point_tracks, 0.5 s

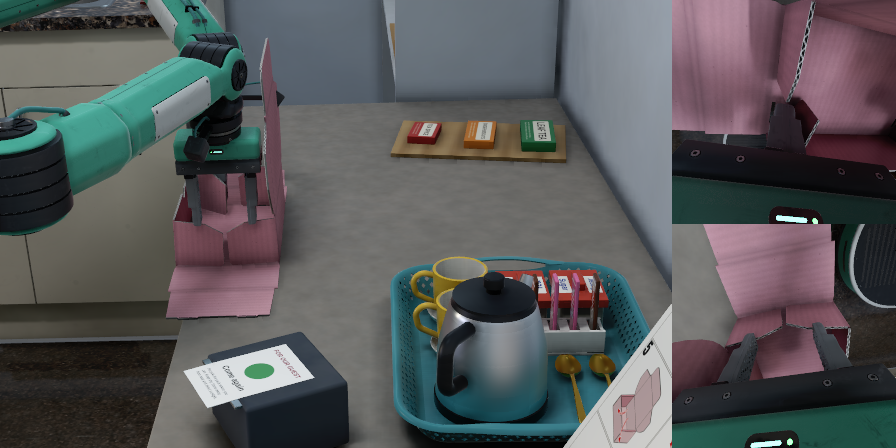R -152 -13 1475, 3 87 50, -100 3 1, 64. L -179 -50 1678, 3 98 21, 0 21 -98, 0. Base. Camera 1460, -3 -91 -41
0: (216.1, 133.5, 1.416)
1: (254.2, 212.5, 1.475)
2: (193.0, 214.4, 1.475)
10: (215.2, 113.8, 1.652)
11: (219.0, 192.1, 1.668)
12: (220.3, 189.7, 1.688)
base: (0.000, 0.000, 0.000)

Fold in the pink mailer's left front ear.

0: (217.4, 144.4, 1.424)
1: (254.5, 222.7, 1.483)
2: (192.8, 223.9, 1.483)
10: (194.8, 124.6, 1.625)
11: (199.0, 204.1, 1.641)
12: (200.6, 201.6, 1.660)
